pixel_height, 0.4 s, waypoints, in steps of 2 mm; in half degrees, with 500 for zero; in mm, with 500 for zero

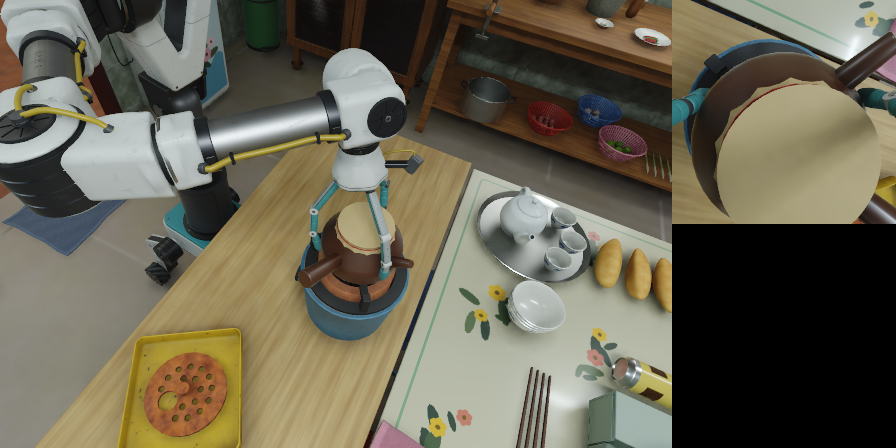R 99 569 385, 15 97 -20, -58 -8 -81, 138, tips 0 -74 199, 65 39 200, -65 40 200. Camera 1539, 7 80 60, 100 -9 0

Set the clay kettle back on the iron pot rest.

R363237497500500500506t500496500i503502500m497502500
